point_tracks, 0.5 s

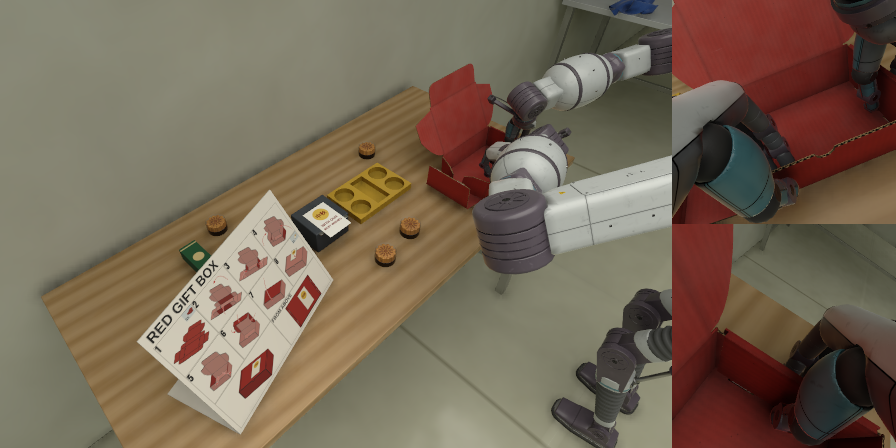R 579 -248 1445, -11 72 69, 69 -44 57, 6, tips 20 43 153, 30 70 153, 6 69 153. L 499 -145 1301, 23 54 81, 65 53 -54, 10, tips 22 -45 151, 30 -75 154, 6 -76 154. Base. Camera 1697, -4 -69 -72
0: (522.6, 116.9, 1.363)
1: (506.2, 150.1, 1.438)
2: (509.8, 147.4, 1.453)
3: (0.020, 0.043, 0.153)
4: (0.030, 0.070, 0.153)
5: (0.006, 0.069, 0.153)
10: (504.2, 147.7, 1.204)
11: (505.1, 177.1, 1.293)
12: (496.4, 172.4, 1.309)
13: (0.022, -0.045, 0.151)
14: (0.030, -0.075, 0.154)
15: (0.006, -0.076, 0.154)
base: (0.000, 0.000, 0.000)

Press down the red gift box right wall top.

0: (522.3, 117.8, 1.364)
1: (506.4, 150.7, 1.441)
2: (509.1, 148.6, 1.452)
3: (0.019, 0.049, 0.151)
4: (0.029, 0.066, 0.152)
5: (0.007, 0.068, 0.153)
10: (513.2, 131.8, 1.168)
11: (515.3, 164.9, 1.254)
12: (499.3, 155.7, 1.282)
13: (0.022, -0.030, 0.153)
14: (0.030, -0.086, 0.155)
15: (0.006, -0.086, 0.155)
